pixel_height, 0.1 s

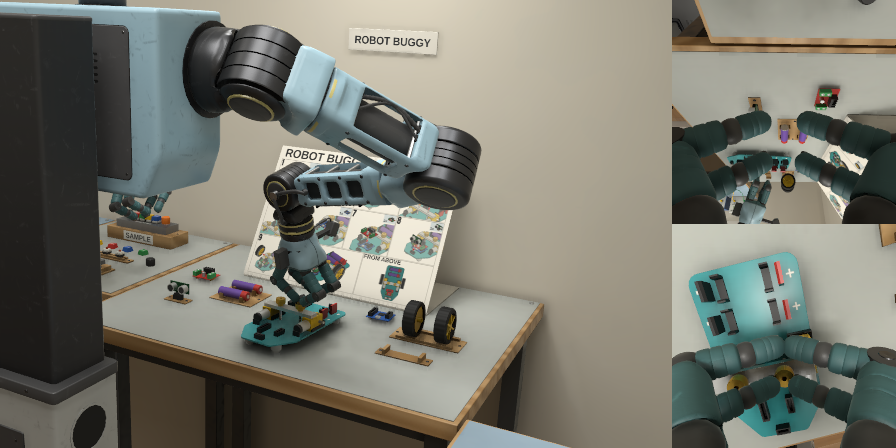R -28 475 1256, 16 97 17, 72 0 -70, 0, tips 19 -7 108, 19 7 108, -19 11 110, -19 -11 109. L -363 402 1499, 36 91 -18, 45 0 89, 16, tips 19 16 109, 19 -16 109, -19 -16 109, -19 16 109. Base. Camera 534, 1 25 97, 100 -4 0

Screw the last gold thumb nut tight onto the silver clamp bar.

R310305056500551499501t500501500i500499500m500496498r500504499 L148219131500500500501t500501500i500500500m500499500r500501500 B500500500
